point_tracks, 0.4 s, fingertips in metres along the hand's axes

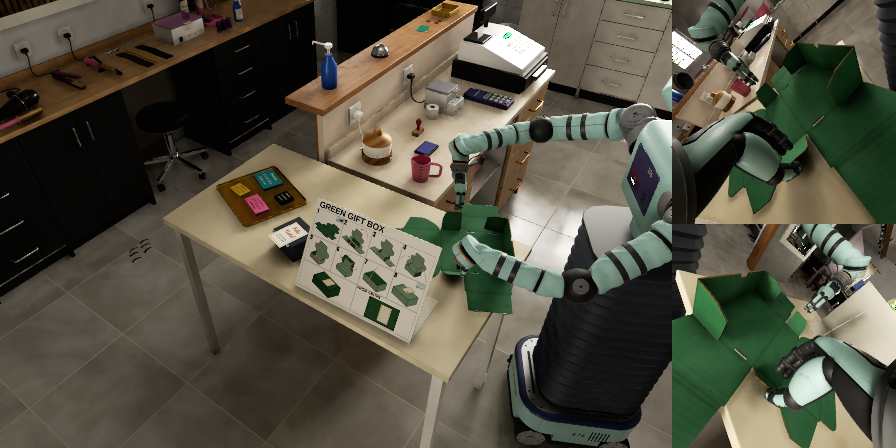R 437 -73 1849, 3 75 66, -19 65 -74, 23, tips 13 21 104, 18 56 105, 4 57 105. L 392 145 1617, 2 75 66, -10 66 -75, 19, tips 13 -24 104, 18 -54 104, 4 -56 105. Base. Camera 2113, -2 -76 -65
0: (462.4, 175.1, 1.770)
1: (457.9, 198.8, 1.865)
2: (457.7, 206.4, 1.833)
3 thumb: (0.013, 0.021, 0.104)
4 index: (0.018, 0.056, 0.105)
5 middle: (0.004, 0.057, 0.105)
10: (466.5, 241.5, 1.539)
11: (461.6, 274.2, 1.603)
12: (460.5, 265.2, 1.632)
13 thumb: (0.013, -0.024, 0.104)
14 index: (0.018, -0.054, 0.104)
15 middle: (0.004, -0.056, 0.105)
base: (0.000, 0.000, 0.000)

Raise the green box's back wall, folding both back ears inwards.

0: (461.8, 177.3, 1.780)
1: (457.3, 200.7, 1.875)
2: (457.3, 208.4, 1.842)
4 index: (0.018, 0.057, 0.105)
5 middle: (0.003, 0.058, 0.105)
10: (466.0, 244.5, 1.548)
11: (460.9, 277.8, 1.609)
12: (459.9, 267.6, 1.642)
13 thumb: (0.012, -0.021, 0.104)
14 index: (0.018, -0.058, 0.106)
15 middle: (0.003, -0.058, 0.105)
